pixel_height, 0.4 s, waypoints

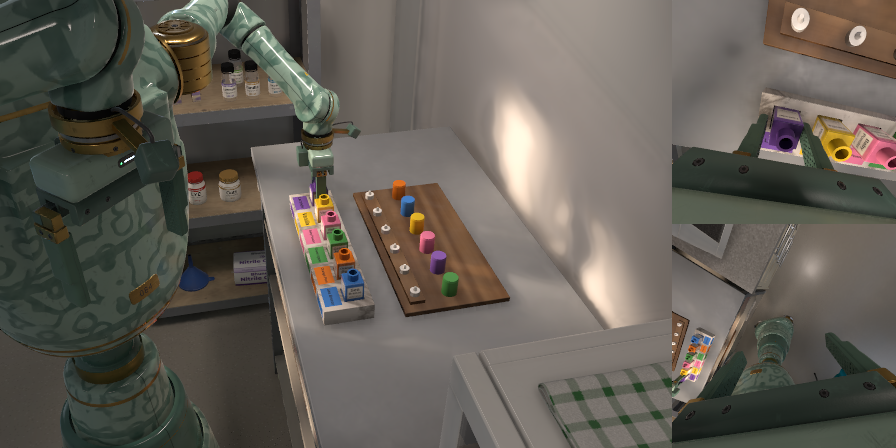R -187 379 476, 0 100 0, -54 0 -84, 110. L -38 820 1254, 0 100 -1, 21 -1 -98, 44. Base. Camera 879, 0 59 81, 100 0 0

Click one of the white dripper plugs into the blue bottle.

R129253500 L318183078500500500505 B500500500
